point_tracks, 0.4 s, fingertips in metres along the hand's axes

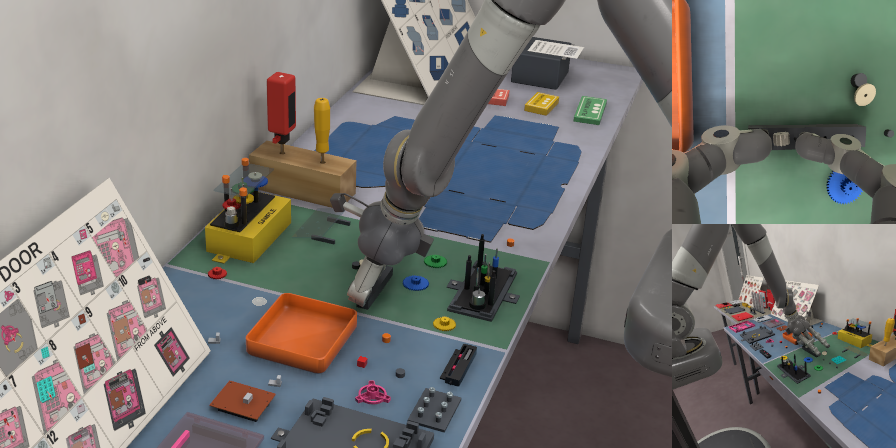R 51 96 1766, -24 66 71, 42 -59 69, 18, tips 0 -22 158, 30 125 157, 0 19 161, -30 124 157. Base. Camera 1002, 1 -86 -50
0: (387.8, 234.2, 1.681)
1: (362.4, 290.6, 1.753)
2: (371.7, 275.8, 1.779)
3 thumb: (0.000, -0.022, 0.158)
4 index: (0.030, 0.125, 0.157)
5 middle: (0.000, 0.019, 0.161)
6 ring: (-0.030, 0.124, 0.157)
base: (0.000, 0.000, 0.000)

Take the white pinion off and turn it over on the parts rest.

0: (373.4, 227.5, 1.687)
1: (362.4, 290.6, 1.753)
2: (371.7, 275.9, 1.780)
4 index: (0.030, 0.124, 0.157)
5 middle: (0.000, 0.019, 0.160)
6 ring: (-0.030, 0.123, 0.158)
